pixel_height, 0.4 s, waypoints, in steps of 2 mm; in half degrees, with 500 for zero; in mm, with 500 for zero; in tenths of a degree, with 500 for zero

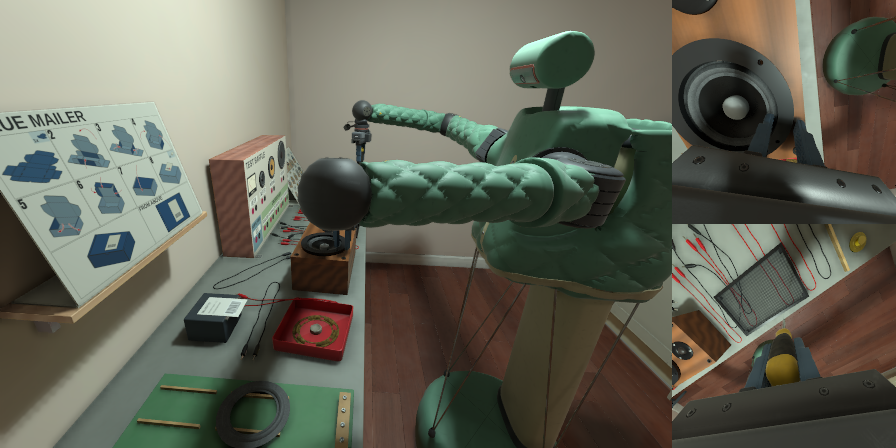R 116 305 1483, 0 100 -1, 46 1 89, 29. L 25 492 962, 0 100 0, 87 0 -50, 29. Base. Camera 1443, 0 40 92, 100 -1 0

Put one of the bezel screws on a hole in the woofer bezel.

R359157569500500500490 L341243477500500500497 B500500500
